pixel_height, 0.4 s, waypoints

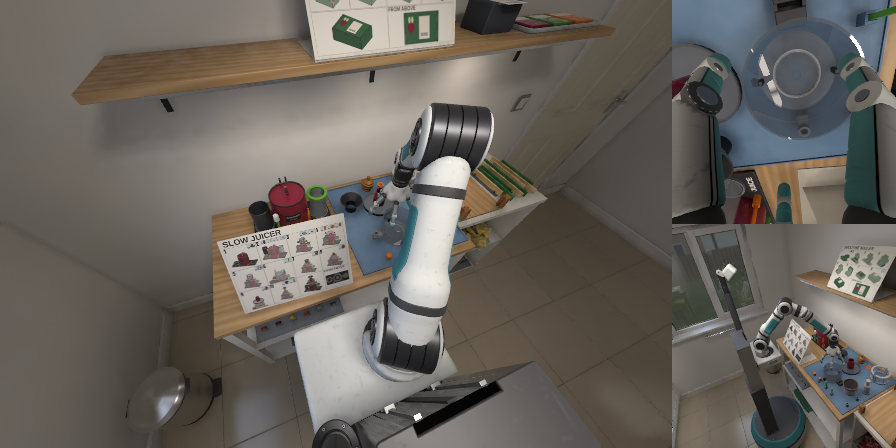R 234 707 628, -2 100 0, -69 -1 -72, 158, tips 0 -89 147, 85 -27 147, 52 72 147, -52 72 147, -85 -27 147. Base. Head -20 52. Camera 857, 0 79 62, 100 0 0

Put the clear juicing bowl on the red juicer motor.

R400214133500493499500t500501500i500500500m500500500r500500500l500500500
